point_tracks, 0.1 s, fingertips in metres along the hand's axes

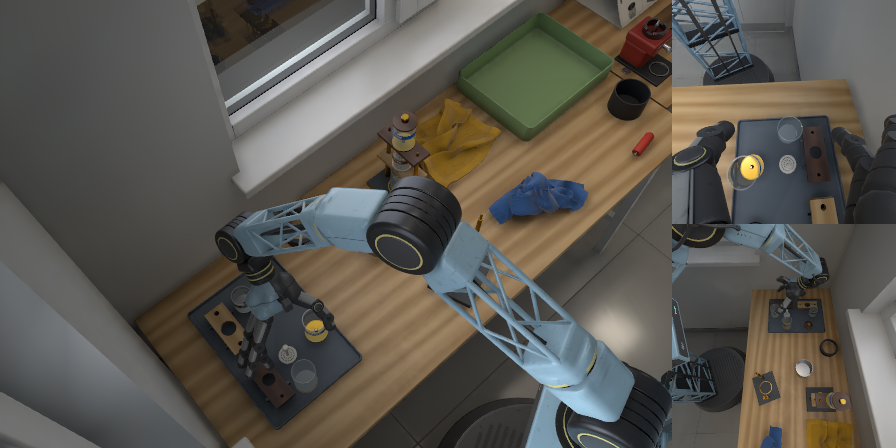R -84 259 1443, 39 84 39, -83 50 -25, 134, tips 0 -80 177, 30 125 156, 0 77 179, -30 125 156. Camera 1564, -5 -49 -87
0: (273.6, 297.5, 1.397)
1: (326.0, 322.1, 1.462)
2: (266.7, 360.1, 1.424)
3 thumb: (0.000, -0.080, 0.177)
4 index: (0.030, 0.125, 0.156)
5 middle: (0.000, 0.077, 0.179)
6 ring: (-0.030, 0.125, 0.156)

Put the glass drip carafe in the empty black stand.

0: (274.1, 306.9, 1.429)
1: (325.0, 336.0, 1.476)
2: (271.1, 369.1, 1.442)
3 thumb: (0.000, -0.074, 0.175)
5 middle: (0.000, 0.067, 0.178)
